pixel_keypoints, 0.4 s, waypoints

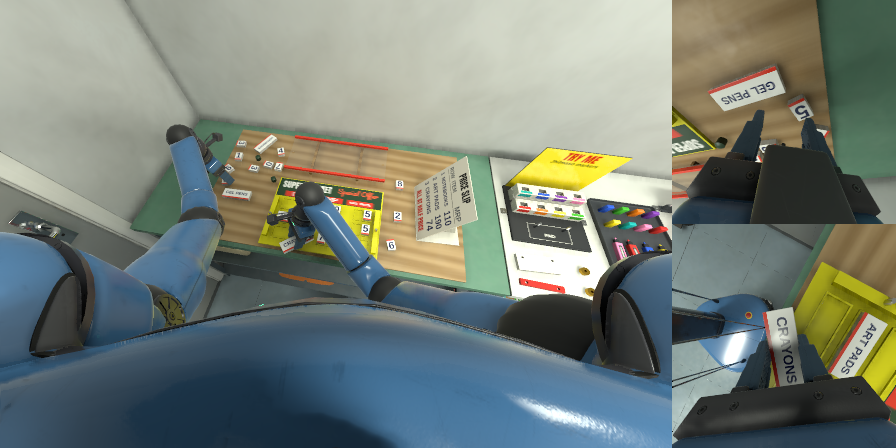R -136 53 750, -30 56 77, -47 -79 39, 39. L -435 -186 878, 11 32 94, -78 -56 28, 54. Base. Camera 1591, 0 -44 -90

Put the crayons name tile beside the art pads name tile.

R465491500461531503455514498 L369401501383421500395435500 B490575408
